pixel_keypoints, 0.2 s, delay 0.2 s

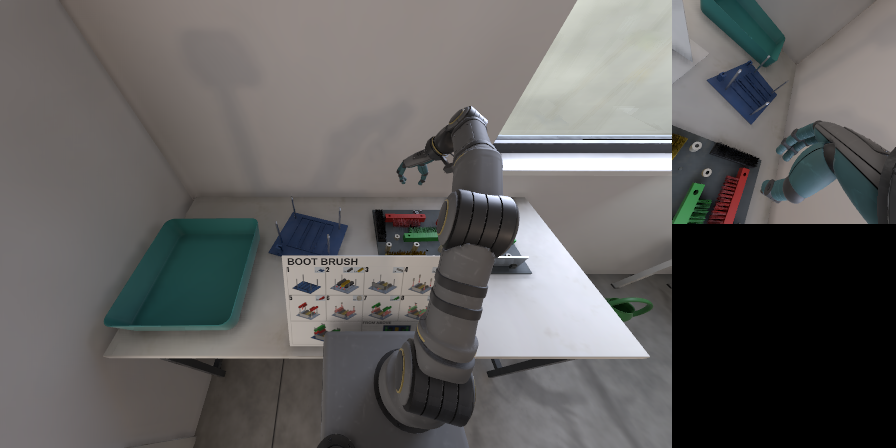R 239 -135 702, 19 57 80, -89 -24 39, 36, tips 13 15 105, 20 64 105, 5 64 105. Base. Head 0 50. Camera 747, 0 -64 -77

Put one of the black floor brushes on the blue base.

R556445700557475701545473675t500501500i500500500 B500500500
